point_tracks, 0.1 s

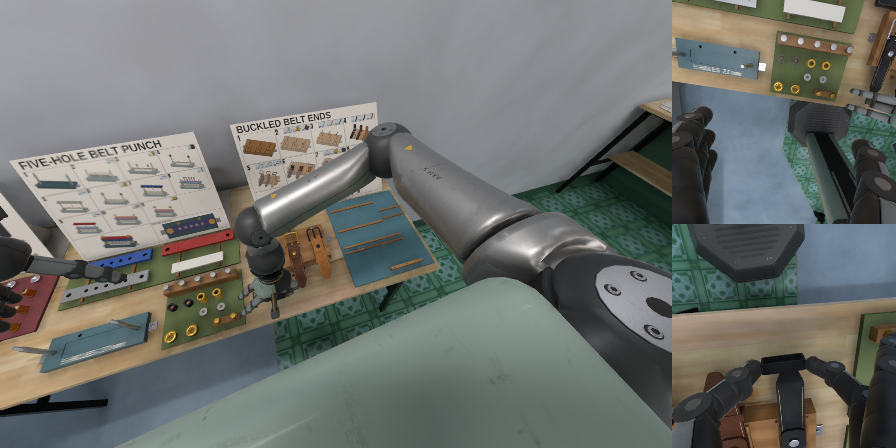R -169 206 645, -10 61 79, -94 19 -27, 40, tips 0 -30 145, 23 93 137, 0 28 147, -23 95 136. L -443 111 359, 0 59 81, 93 -30 22, 126, tips 0 76 145, 23 -74 147, 0 -74 147, -23 -74 147. Base. Head -22 54. Camera 704, 0 -59 -81
0: (271.2, 277.3, 0.550)
1: (286.7, 291.7, 0.653)
2: (265.5, 297.6, 0.636)
3: (0.000, -0.030, 0.145)
4: (0.023, 0.093, 0.137)
5: (0.000, 0.028, 0.147)
6: (-0.023, 0.095, 0.136)
10: (-42.7, 257.7, 0.262)
11: (111.4, 276.2, 0.376)
12: (1.9, 309.9, 0.343)
13: (0.000, 0.076, 0.145)
14: (0.023, -0.074, 0.147)
15: (0.000, -0.074, 0.147)
16: (-0.023, -0.074, 0.147)
base: (0.000, 0.000, 0.000)
head: (-0.384, 0.943)

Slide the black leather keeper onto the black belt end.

0: (268.9, 280.2, 0.553)
1: (281.9, 294.8, 0.654)
2: (265.9, 299.0, 0.641)
3: (0.000, -0.027, 0.145)
4: (0.023, 0.098, 0.132)
5: (0.000, 0.023, 0.146)
6: (-0.023, 0.097, 0.134)
10: (-42.2, 257.1, 0.262)
11: (111.8, 275.8, 0.376)
12: (2.1, 309.5, 0.343)
head: (-0.381, 0.944)
